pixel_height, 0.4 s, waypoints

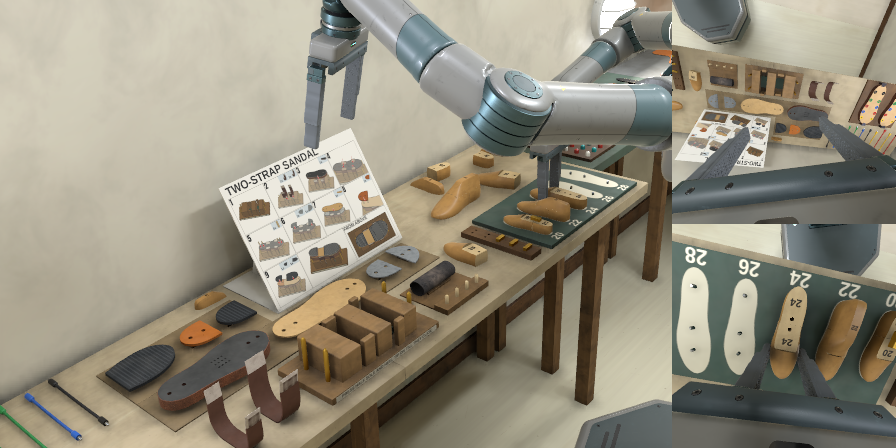R 479 987 2009, 0 100 0, -65 0 -76, 50. L -50 511 1362, -18 98 9, -44 0 -90, 128. Base. Camera 1001, -4 46 89, 100 8 0

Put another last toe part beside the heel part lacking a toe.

R547193013500500501512 L330124490499500500500
